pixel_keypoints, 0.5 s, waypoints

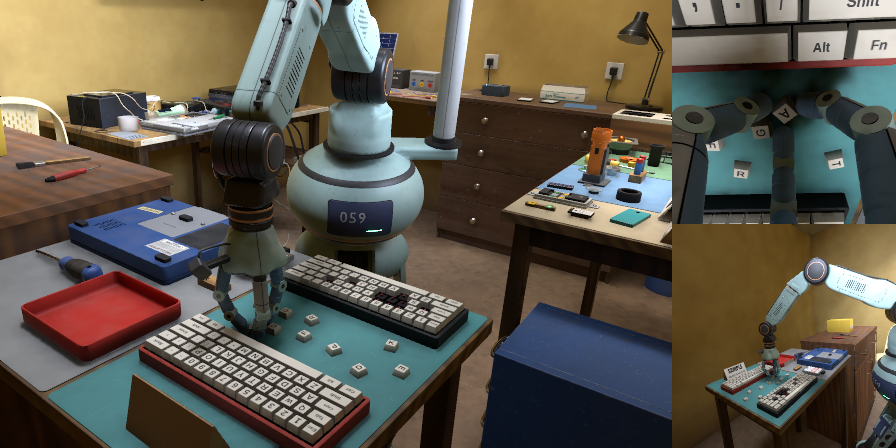R -116 140 803, -2 93 36, -36 -34 87, 23, tips 0 -19 147, 17 10 147, -17 9 147. Base. Camera 1257, 3 -94 -35

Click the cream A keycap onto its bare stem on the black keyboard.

R416530501421653507416637495t500506500i495497500m505497500 B500500500
